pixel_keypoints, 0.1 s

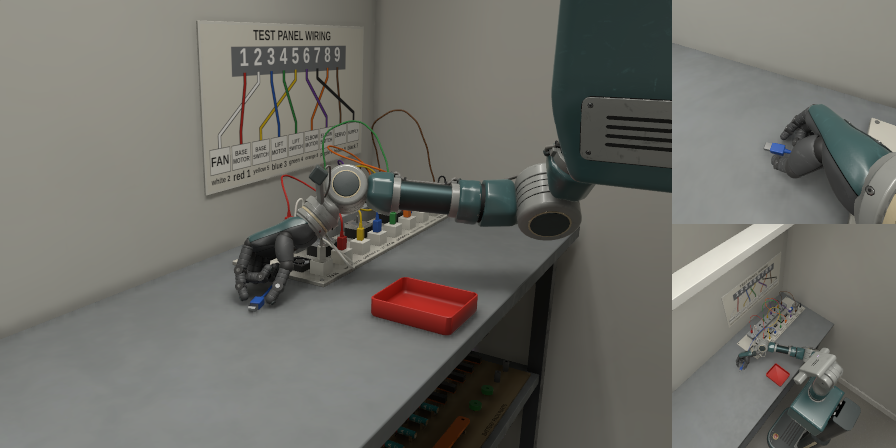R -121 108 993, -17 91 -37, -96 -8 25, 15, tips 15 25 125, 15 68 125, 7 43 74, -10 40 66, -21 39 60. Base. Camera 399, 1 -96 -28

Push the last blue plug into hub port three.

R438504501433611501410607502t500500500i500501500m500500500r500500500l500500500 B500500500
